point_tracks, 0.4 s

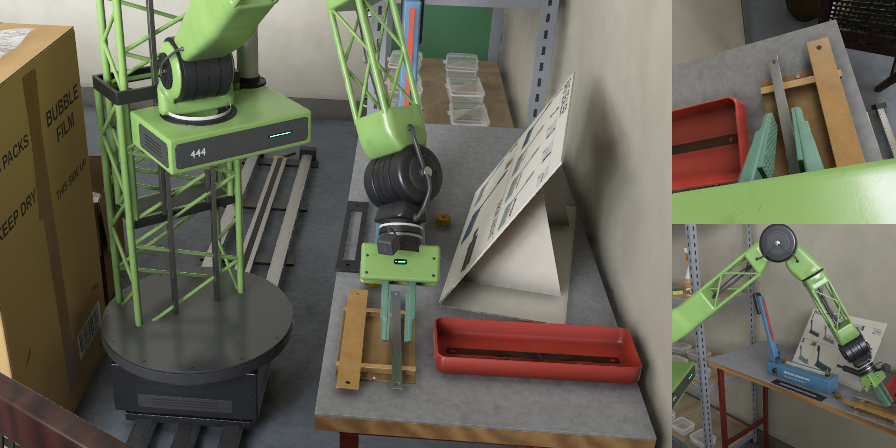R 86 169 1272, -5 98 -22, -100 -5 3, 21. Base. Camera 757, 2 -89 -46
0: (398.9, 259.0, 1.298)
1: (410.1, 343.4, 1.271)
2: (381.2, 341.9, 1.273)
base: (0.000, 0.000, 0.000)

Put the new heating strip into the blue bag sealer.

0: (398.3, 265.2, 1.303)
1: (409.7, 349.4, 1.277)
2: (380.9, 348.0, 1.278)
